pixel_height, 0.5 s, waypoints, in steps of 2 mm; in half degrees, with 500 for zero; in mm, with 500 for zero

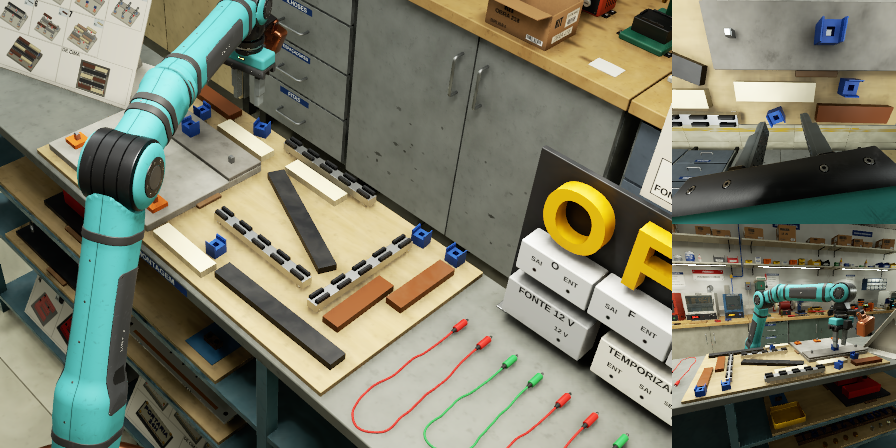R -133 1140 1709, 0 100 0, -85 0 53, 45. Camera 2119, 3 66 75, 100 -5 0

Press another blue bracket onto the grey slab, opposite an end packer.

R261110467501482500500
